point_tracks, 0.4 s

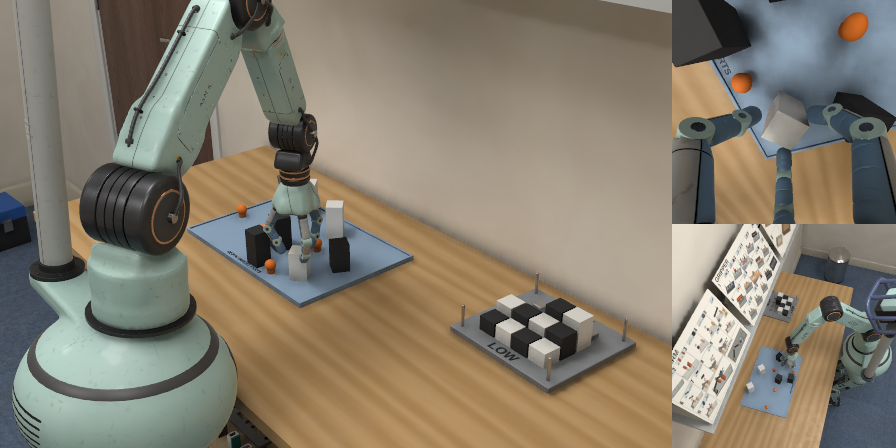R -76 50 1776, 2 90 44, 98 6 -17, 53, tips 0 -34 146, 30 17 146, -30 17 146. Base. Camera 897, -3 -90 -44
0: (294.8, 193.5, 1.724)
1: (279.8, 246.6, 1.782)
2: (315.0, 248.9, 1.770)
3: (0.000, -0.034, 0.146)
4: (0.030, 0.017, 0.146)
5: (-0.030, 0.017, 0.146)
base: (0.000, 0.000, 0.000)

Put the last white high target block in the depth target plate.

0: (294.8, 194.0, 1.724)
1: (283.0, 247.3, 1.782)
2: (311.9, 249.2, 1.771)
3: (0.000, -0.030, 0.146)
4: (0.022, 0.013, 0.146)
5: (-0.022, 0.012, 0.146)
